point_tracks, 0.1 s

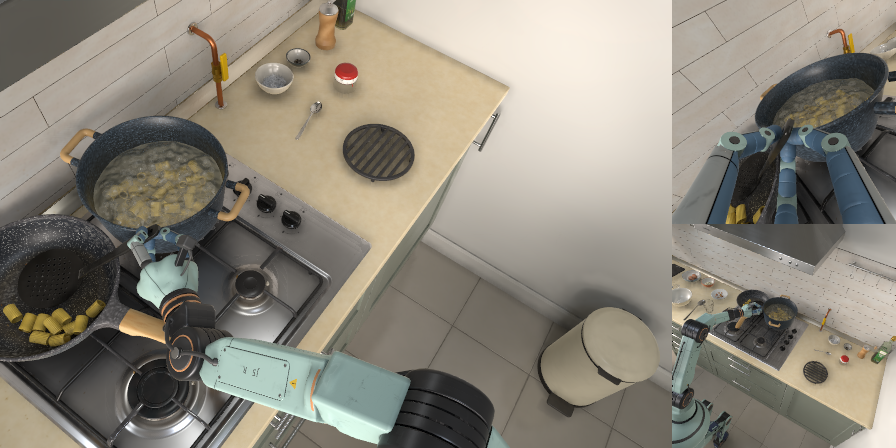R -316 21 867, -51 -65 57, 44 37 82, 3, tips 0 -11 146, 7 6 143, -4 8 143. Camera 1880, 10 -53 -84
0: (170.9, 286.3, 0.799)
1: (142.3, 232.7, 0.858)
2: (152.6, 237.6, 0.877)
3: (0.000, -0.011, 0.146)
4: (0.007, 0.006, 0.143)
5: (-0.004, 0.008, 0.143)

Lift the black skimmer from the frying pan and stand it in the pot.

0: (160.2, 277.1, 0.772)
1: (128.2, 220.9, 0.825)
2: (145.1, 229.1, 0.855)
3: (0.000, 0.016, 0.128)
4: (-0.012, -0.012, 0.126)
5: (0.011, -0.013, 0.128)
